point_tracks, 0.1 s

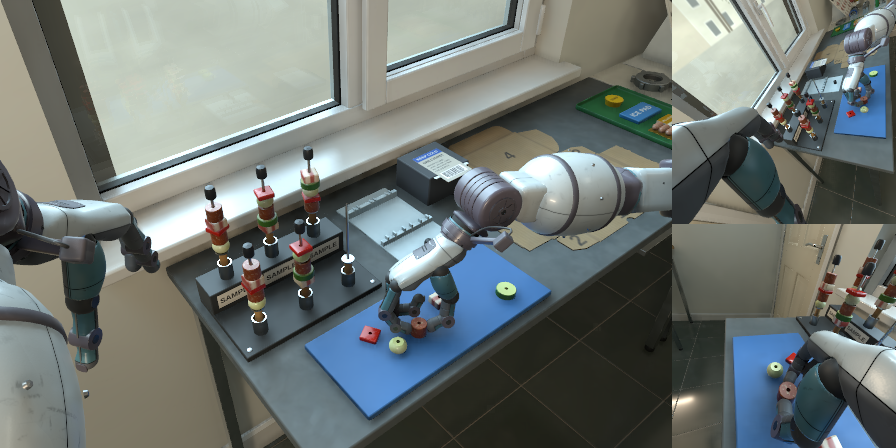R 138 181 978, 4 95 32, -100 5 0, 11, tips 24 35 134, 26 77 136, 8 55 92. L -242 87 639, 3 78 62, -15 62 -77, 119, tips 22 14 152, 30 -130 154, 6 -130 154. Base. Camera 1576, -3 -78 -62
0: (416.5, 264.6, 0.940)
1: (425.5, 329.7, 0.978)
2: (407.2, 330.6, 0.978)
3: (0.024, 0.035, 0.134)
4: (0.026, 0.077, 0.136)
5: (0.008, 0.055, 0.092)
10: (83.2, 216.2, 0.564)
11: (85.6, 351.6, 0.585)
12: (142.0, 259.9, 0.692)
13: (0.022, 0.014, 0.152)
14: (0.030, -0.130, 0.154)
15: (0.006, -0.130, 0.154)
base: (0.000, 0.000, 0.000)

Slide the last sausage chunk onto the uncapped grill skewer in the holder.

0: (417.1, 253.3, 0.926)
1: (425.5, 319.9, 0.964)
2: (408.0, 320.6, 0.964)
3: (0.025, 0.036, 0.133)
4: (0.027, 0.074, 0.134)
5: (0.008, 0.055, 0.090)
